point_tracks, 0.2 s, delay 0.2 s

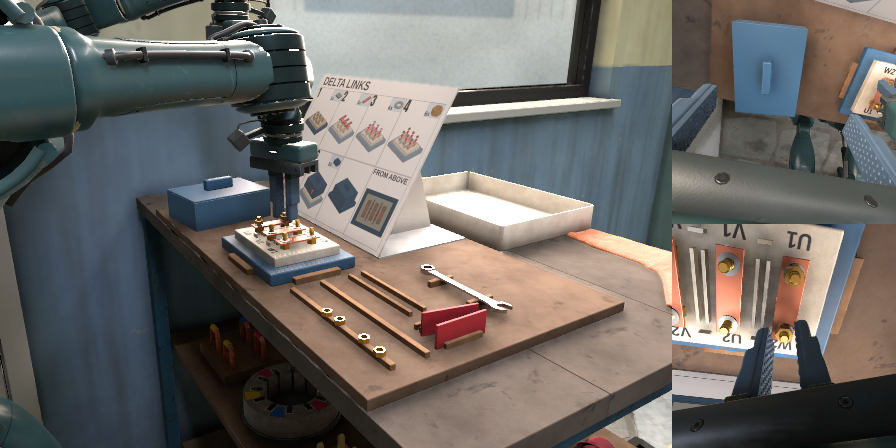R -86 -21 966, 0 95 32, -81 -19 56, 20. L -191 -254 1071, 0 95 31, 53 26 -81, 110. Base. Camera 355, 0 -95 -31
0: (282.0, 140.3, 0.928)
1: (293.1, 212.6, 0.955)
2: (275.5, 208.6, 0.977)
10: (230.4, 20.6, 1.034)
11: (247.8, 90.8, 1.019)
12: (221.1, 85.8, 1.124)
base: (0.000, 0.000, 0.000)

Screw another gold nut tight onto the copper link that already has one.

0: (281.4, 140.3, 0.928)
1: (288.1, 211.6, 0.960)
2: (279.2, 209.6, 0.971)
